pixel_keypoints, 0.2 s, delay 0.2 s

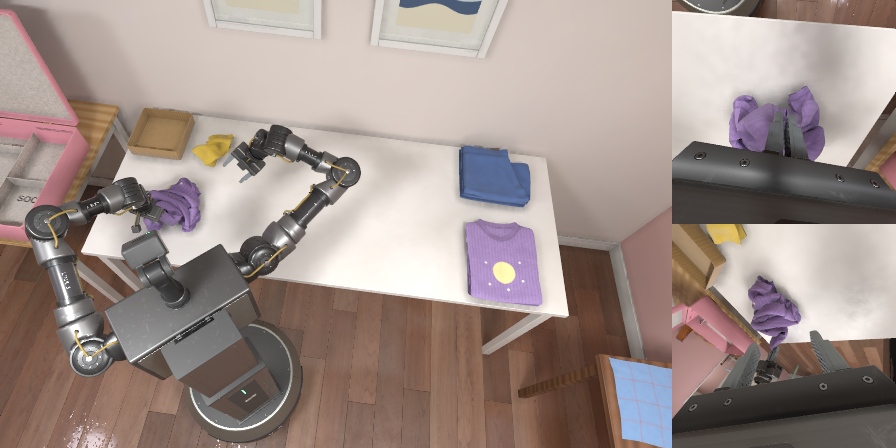R -369 -190 1547, -67 39 63, 67 69 29, 70. L -682 -18 1590, -10 33 94, -95 -32 1, 5. Base. Camera 2344, 4 -48 -88

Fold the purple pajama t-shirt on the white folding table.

R416397500 L305460456311472460314475461 B500500500
